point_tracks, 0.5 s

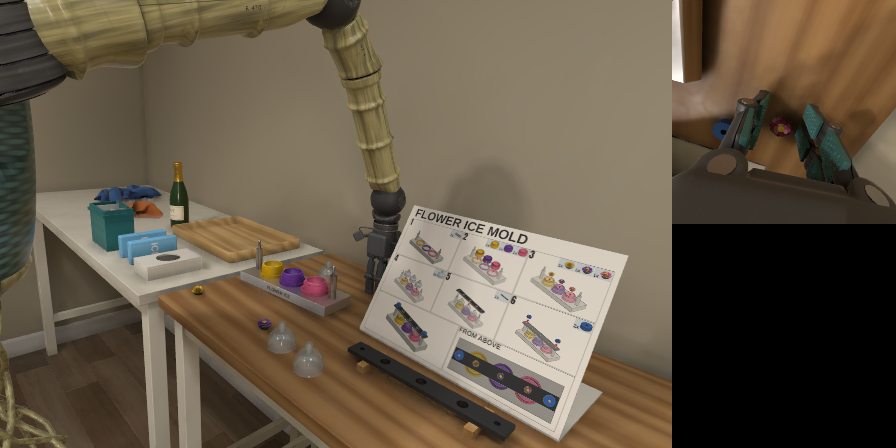R 117 161 1117, -5 97 25, 65 -16 75, 46. Base. Camera 451, 6 -97 -25
0: (383.4, 240.8, 1.087)
1: (372.3, 288.0, 1.092)
2: (386.6, 281.4, 1.142)
base: (0.000, 0.000, 0.000)

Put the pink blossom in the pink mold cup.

0: (383.3, 241.0, 1.087)
1: (374.2, 287.4, 1.099)
2: (385.3, 282.1, 1.137)
